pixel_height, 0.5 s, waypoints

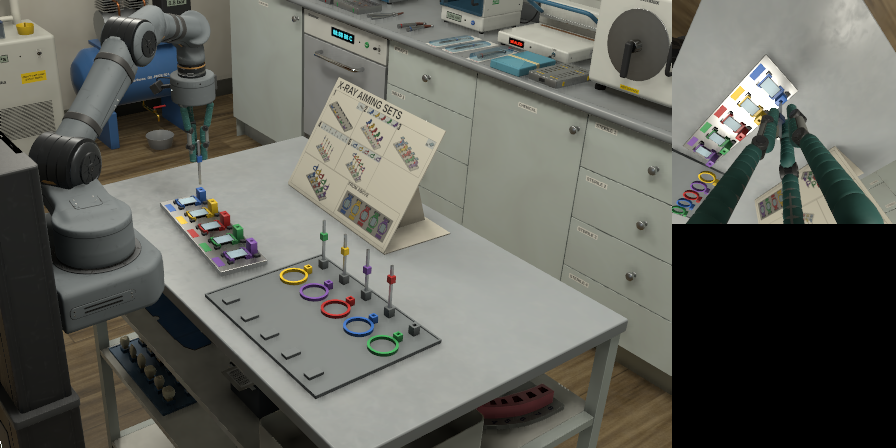R -310 817 1885, 1 100 1, -50 -1 87, 16. Base. Camera 951, 1 47 88, 100 -2 0

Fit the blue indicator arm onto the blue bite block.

R197158123500500500496 B500500500
